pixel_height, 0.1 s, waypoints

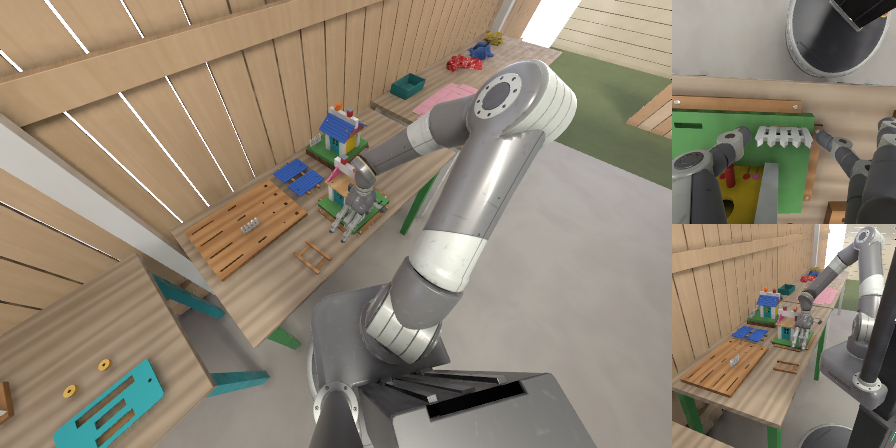R 92 759 511, -2 100 -2, -70 -3 -71, 87, tips 0 -56 176, 30 120 161, 0 55 178, -30 121 160. Base. Camera 813, 0 84 54, 100 0 0

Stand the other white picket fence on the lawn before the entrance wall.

R358216063500501501502t500499500i500504497m500501500r500504497 B500500500
